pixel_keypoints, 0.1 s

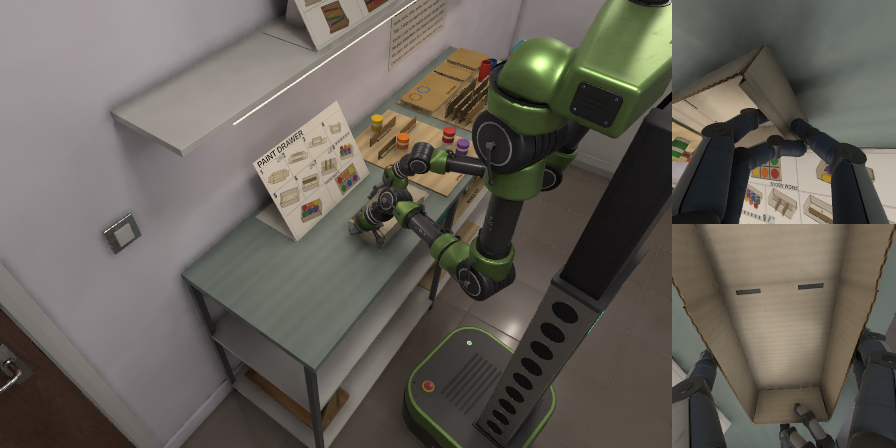R 184 -60 1625, -9 77 63, 79 44 -42, 126, tips 0 -81 142, 12 80 144, -12 78 144. L 94 15 1543, -3 24 97, -93 36 -11, 1, tips 0 16 146, 12 -18 148, -12 15 123. Base. Camera 2062, -2 -68 -74

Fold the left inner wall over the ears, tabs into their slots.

R558429501535459500571486500t500502501i500499501m500499501 L528493501524508502533505500t500506500i500507498m500500500 B500500500
